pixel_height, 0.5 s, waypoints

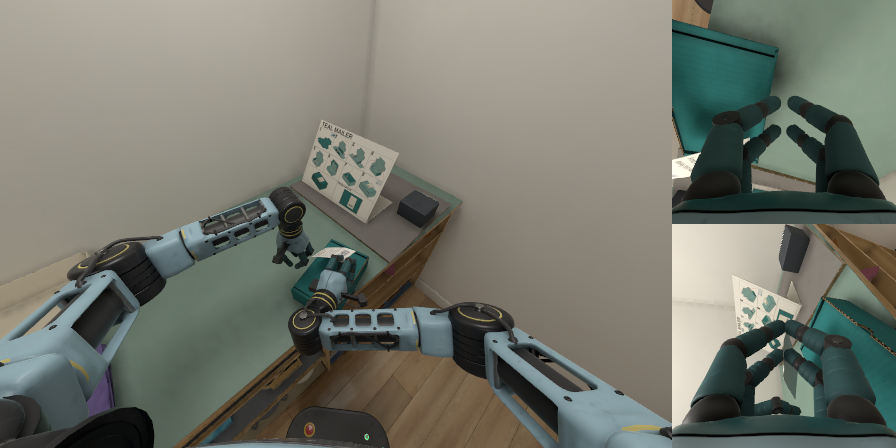R 30 522 345, 39 25 89, 7 95 -30, 0, tips 19 -5 130, 19 8 131, -19 7 131, -19 -7 131. L -119 563 383, -3 100 2, -95 -4 32, 6, tips 19 11 131, 19 -11 131, -19 -11 131, -19 11 131. Base. Camera 694, 0 73 68, 100 0 0

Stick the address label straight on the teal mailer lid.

R347269129480499495500t500502499i500496499m500496498r500504498 L295258131500500500501t500500500i500500500m500500500r500500500 B500500500
